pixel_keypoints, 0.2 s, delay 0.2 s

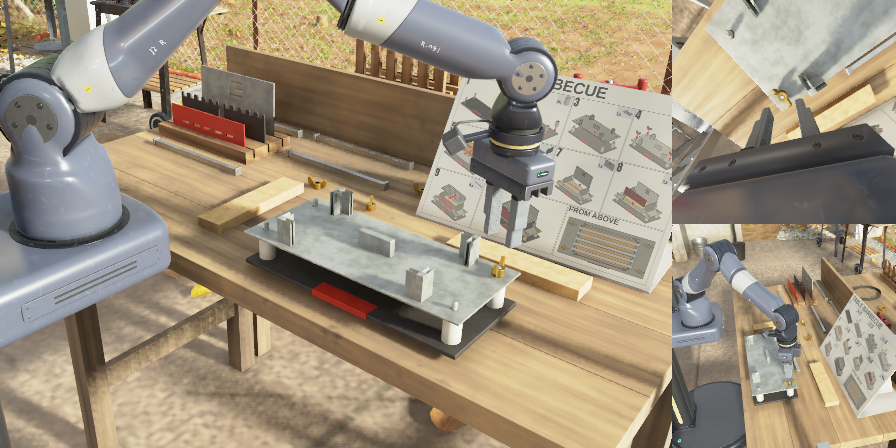R 228 10 984, -1 89 45, -48 -40 78, 34. Base. Camera 582, 2 -89 -45

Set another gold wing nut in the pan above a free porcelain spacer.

R655353534663480541630468521 B500500500
